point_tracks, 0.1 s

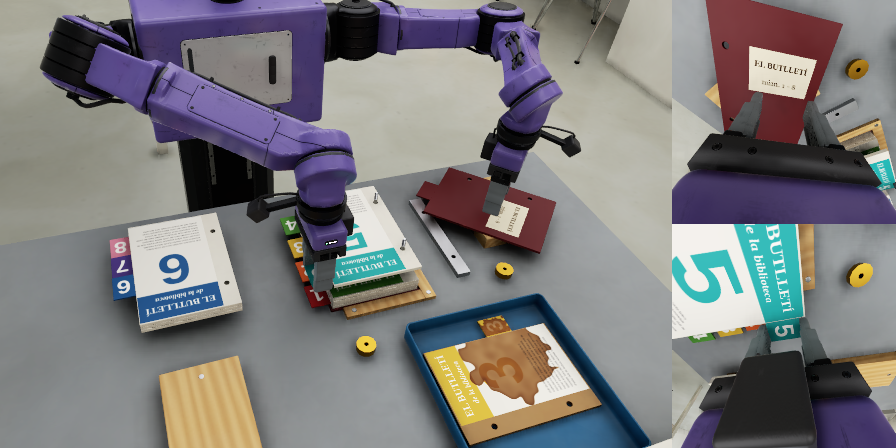R -28 72 890, -6 73 68, 33 66 -68, 43. L 288 -49 1036, -6 73 68, -44 59 -68, 58. Base. Camera 726, 6 -73 -68
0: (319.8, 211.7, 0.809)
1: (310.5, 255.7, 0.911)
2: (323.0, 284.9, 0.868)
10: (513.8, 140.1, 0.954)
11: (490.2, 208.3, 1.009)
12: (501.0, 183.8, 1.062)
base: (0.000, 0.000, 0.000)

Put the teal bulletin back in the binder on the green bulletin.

0: (319.0, 221.9, 0.821)
1: (311.1, 266.1, 0.921)
2: (321.6, 290.7, 0.884)
10: (513.8, 140.1, 0.954)
11: (490.2, 208.2, 1.009)
12: (501.0, 183.8, 1.062)
